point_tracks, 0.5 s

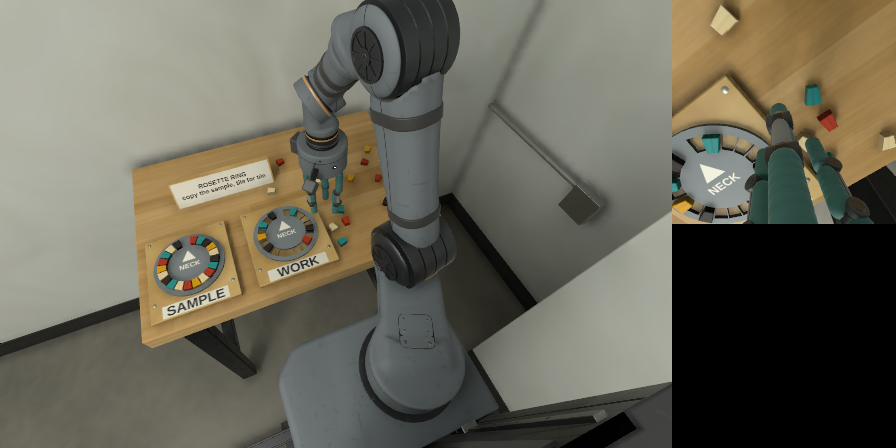R -27 -49 789, 0 57 82, 88 -39 27, 42. Base. Head -22 56. Camera 682, 0 -56 -83
0: (322.4, 167.6, 0.691)
1: (312.5, 207.5, 0.781)
2: (335.1, 198.0, 0.798)
base: (0.000, 0.000, 0.000)
head: (-0.377, 0.974)

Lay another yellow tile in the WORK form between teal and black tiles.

0: (344.6, 137.5, 0.747)
1: (332.8, 176.9, 0.839)
2: (354.6, 170.1, 0.852)
head: (-0.375, 0.971)
